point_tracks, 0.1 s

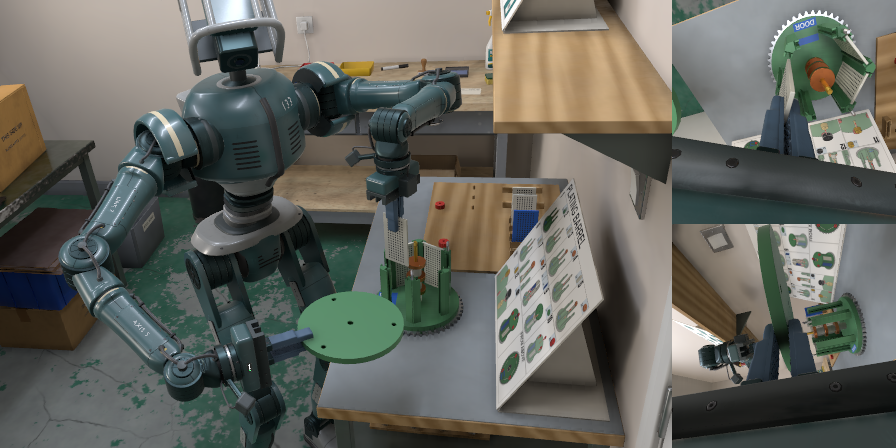R -52 197 1107, 92 -24 30, 6 86 50, 12. L 118 0 1288, 9 86 50, 66 -43 62, 3. Base. Camera 905, -8 -86 -50
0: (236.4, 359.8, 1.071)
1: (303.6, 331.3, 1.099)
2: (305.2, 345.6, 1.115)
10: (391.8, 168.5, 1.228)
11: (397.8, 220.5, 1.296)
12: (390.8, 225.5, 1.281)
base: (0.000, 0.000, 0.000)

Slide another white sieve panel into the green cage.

0: (236.4, 359.9, 1.071)
1: (303.8, 333.4, 1.102)
2: (304.9, 342.6, 1.112)
10: (391.9, 173.2, 1.233)
11: (397.5, 225.2, 1.300)
12: (391.4, 229.5, 1.287)
